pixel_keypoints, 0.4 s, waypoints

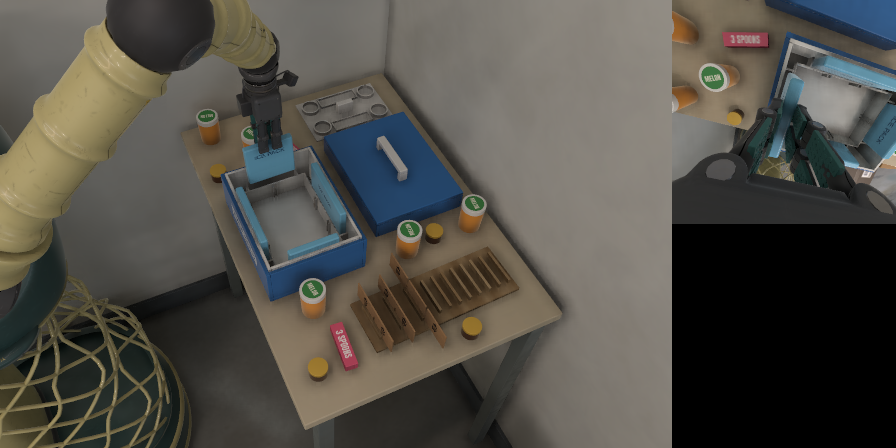R -145 -179 1361, 0 61 79, 41 72 -56, 16. Base. Camera 1161, 0 -61 -79

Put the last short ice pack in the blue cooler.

R426310502429370499433379505 B500500500
